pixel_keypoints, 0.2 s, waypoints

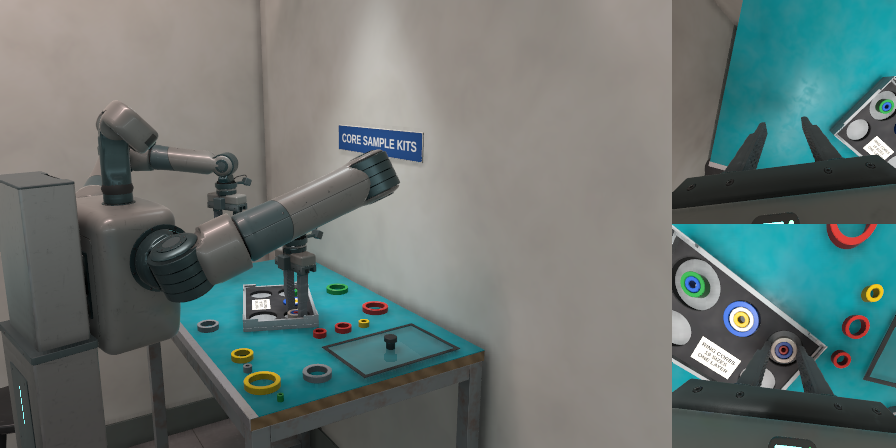R -106 231 1596, 1 97 22, 61 17 -77, 47. L -343 66 1908, 1 97 23, 84 11 -53, 64. Camera 612, -1 -98 -22

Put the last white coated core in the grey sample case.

R459563500452620504469633496 L391475500
